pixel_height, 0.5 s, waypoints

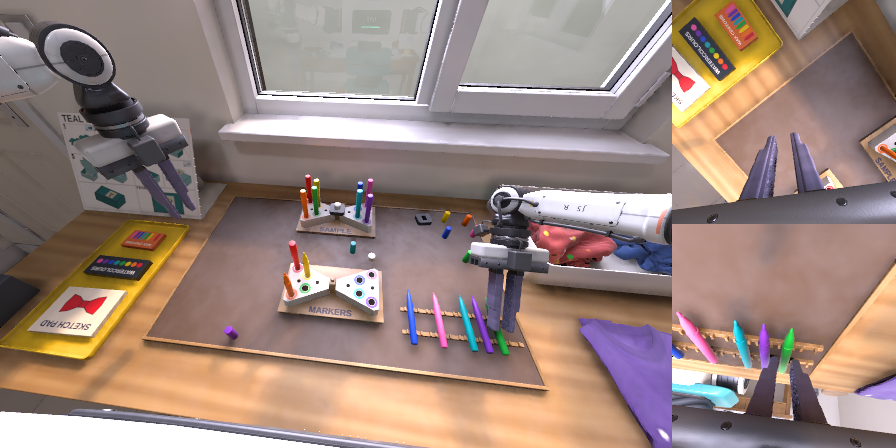R 347 489 168, -8 69 -72, 99 0 -11, 18. L -322 319 343, 0 100 0, 58 -1 81, 21. Base. Camera 528, 0 73 68, 100 0 0

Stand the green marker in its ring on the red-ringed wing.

R496325028500500500482 L180207210 B500500500
